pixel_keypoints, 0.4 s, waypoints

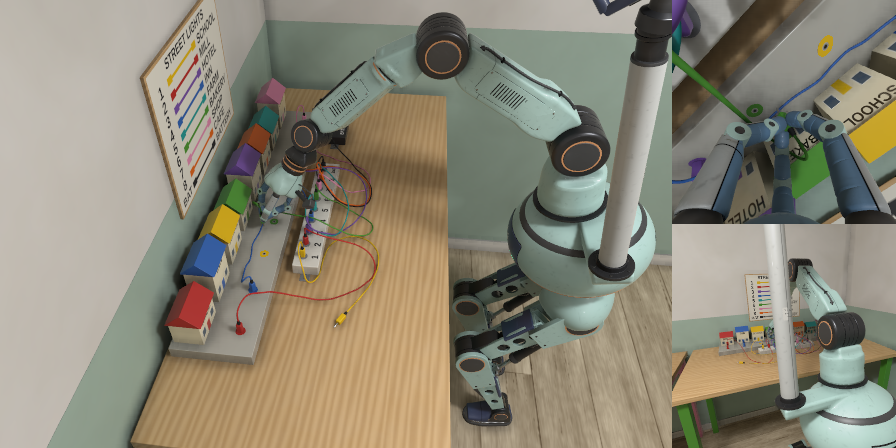R -176 -25 1418, -48 71 51, -84 -20 -50, 4, tips 0 -5 145, 12 4 147, -12 4 147. Base. Camera 1790, -2 -72 -69

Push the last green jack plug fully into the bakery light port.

R456428502439483499433482502t500499500i493499497m507499497 B500500500
